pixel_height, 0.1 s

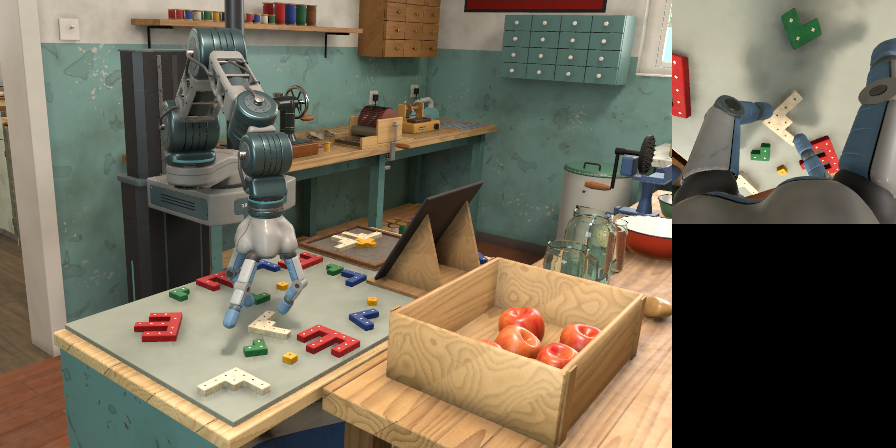R -109 449 1042, 0 100 1, 93 0 -36, 46, tips 0 -33 157, 124 0 138, 0 33 157, -124 0 138. Base. Camera 507, 1 28 96, 100 -3 0

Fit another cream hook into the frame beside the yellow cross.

R264302057499500500499t500500500i500500500m500500500r501500501 B500500500
